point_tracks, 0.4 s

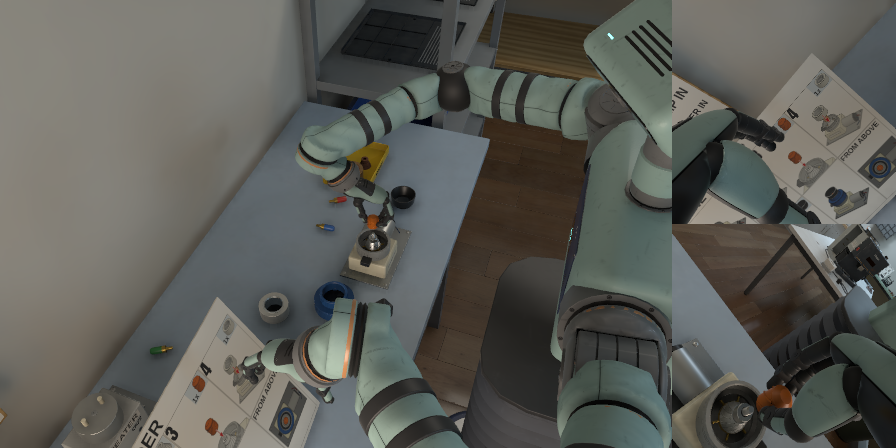R 74 -10 1188, 4 69 72, 98 13 -17, 13, tips 12 27 104, 20 52 105, 5 54 105. L -57 204 750, 4 69 73, 93 24 -28, 81, tips 13 10 103, 18 -89 104, 3 -90 105. Base. Camera 990, -4 -69 -73
0: (371.9, 173.6, 1.101)
1: (363.3, 217.2, 1.191)
2: (379.6, 219.2, 1.185)
3: (0.012, 0.027, 0.104)
4: (0.020, 0.052, 0.105)
5: (0.005, 0.054, 0.105)
10: (280.6, 330.9, 0.663)
11: (327.1, 395.9, 0.736)
12: (255.3, 370.7, 0.764)
13: (0.013, 0.010, 0.103)
14: (0.018, -0.089, 0.104)
15: (0.003, -0.090, 0.105)
base: (0.000, 0.000, 0.000)

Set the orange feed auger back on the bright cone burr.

0: (374.3, 178.0, 1.110)
1: (368.7, 222.4, 1.196)
2: (378.6, 221.5, 1.197)
3: (0.014, 0.041, 0.100)
4: (0.019, 0.045, 0.103)
5: (0.005, 0.047, 0.102)
